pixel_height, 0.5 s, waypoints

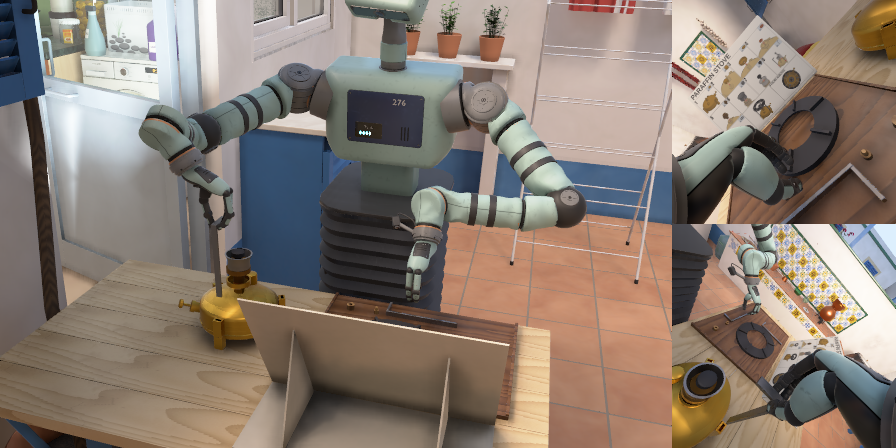R -214 526 1220, 0 100 0, 94 0 -35, 8, tips 13 28 104, 18 48 106, 4 48 105. L 188 724 1314, -2 100 -4, 24 5 97, 17, tips 12 -25 104, 18 -54 105, 3 -54 106. Base. Camera 805, 1 39 92, 100 -3 0

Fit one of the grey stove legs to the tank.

R216221280500500500492t501509497i499494498m500497498 L415296068503507488501i500500500m500500500 B500500500
